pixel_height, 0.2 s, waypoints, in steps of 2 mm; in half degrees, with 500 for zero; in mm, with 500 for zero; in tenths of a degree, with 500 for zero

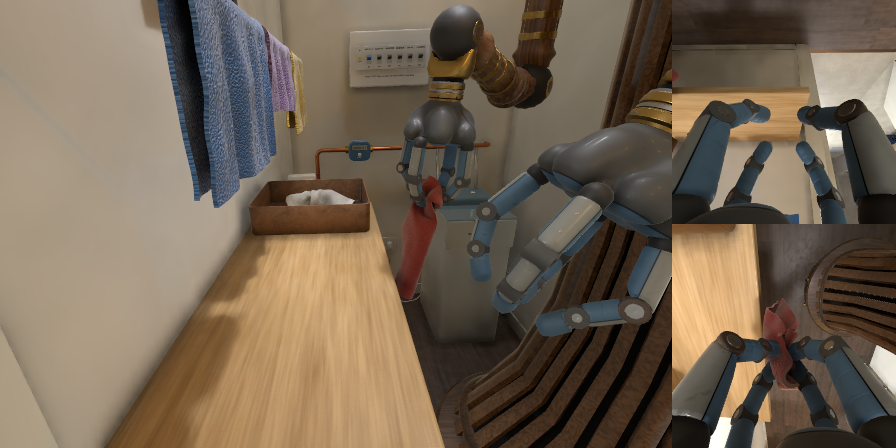R 172 199 630, -10 100 1, 69 7 -72, 18, tips 0 -20 176, 15 2 174, 2 18 175, -17 0 175. L 181 199 299, -53 85 1, 59 37 -71, 55, tips 0 38 179, 38 0 179, 0 -38 179, -38 0 179. Base. Camera 1202, -1 36 93, 100 3 0

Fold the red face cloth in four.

R415199500500500500485t500507496i492498496m498491495r508501496 L517291502500500500501t500499500i500500500m500500500r500500500 B500500500
